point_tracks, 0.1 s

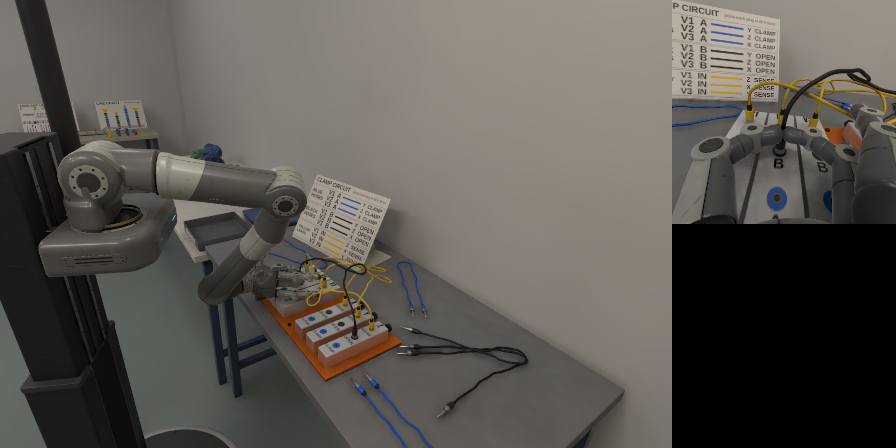R -120 166 1257, 83 -8 56, 56 29 -78, 0, tips 0 -14 160, 30 95 176, 0 9 162, -30 95 176. Base. Camera 1619, 3 -91 -41
0: (265.0, 278.9, 1.190)
1: (297.3, 271.9, 1.265)
2: (300.2, 274.3, 1.249)
3: (0.000, -0.014, 0.160)
4: (0.030, 0.095, 0.176)
5: (0.000, 0.009, 0.162)
6: (-0.030, 0.095, 0.176)
base: (0.000, 0.000, 0.000)

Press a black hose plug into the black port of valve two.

0: (264.2, 280.1, 1.191)
1: (296.5, 274.4, 1.266)
2: (299.4, 276.7, 1.250)
3: (0.000, 0.004, 0.147)
5: (0.000, -0.018, 0.142)
